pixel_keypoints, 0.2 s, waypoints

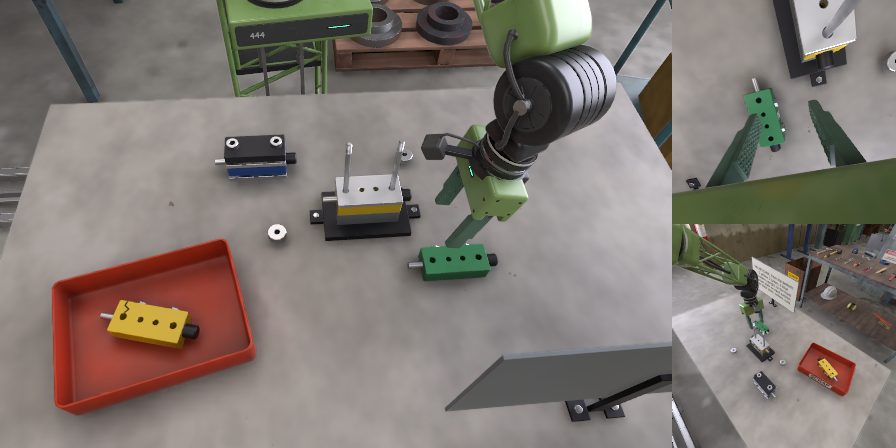R 161 -4 681, -25 53 81, -9 -85 52, 62. Base. Camera 638, 3 -53 -85

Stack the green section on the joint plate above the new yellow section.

R649447475627562483614488485 B500500500
